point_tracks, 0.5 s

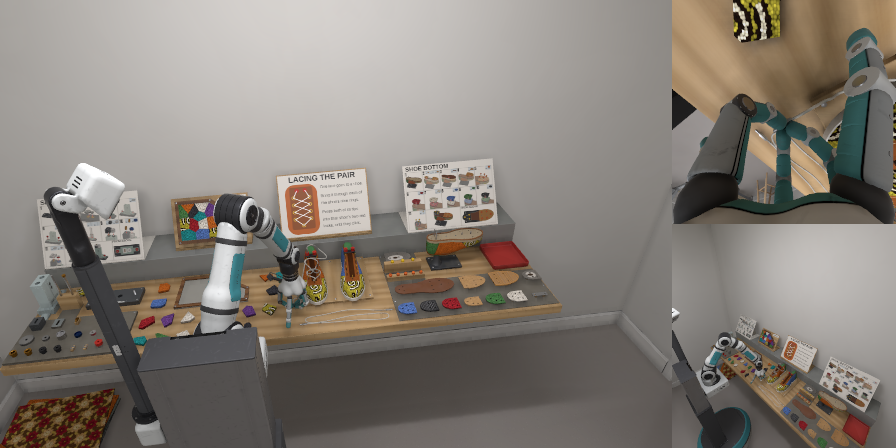R -161 323 1704, 5 85 53, 98 -13 12, 4, tips 0 -9 132, 97 -31 141, 6 8 133, -7 8 133, -101 -33 139. Base. Camera 1203, -5 -85 -53
0: (290.6, 281.9, 1.640)
1: (290.8, 306.1, 1.702)
2: (296.9, 305.2, 1.705)
3: (0.000, -0.009, 0.132)
4: (0.097, -0.031, 0.141)
5: (0.006, 0.008, 0.133)
6: (-0.007, 0.008, 0.133)
7: (-0.101, -0.033, 0.139)
base: (0.000, 0.000, 0.000)

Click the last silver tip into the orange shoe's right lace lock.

0: (291.1, 260.0, 1.685)
1: (292.9, 283.6, 1.751)
2: (296.8, 281.1, 1.761)
3: (0.000, -0.007, 0.131)
5: (0.004, 0.006, 0.130)
6: (-0.005, 0.006, 0.131)
7: (-0.103, -0.034, 0.137)
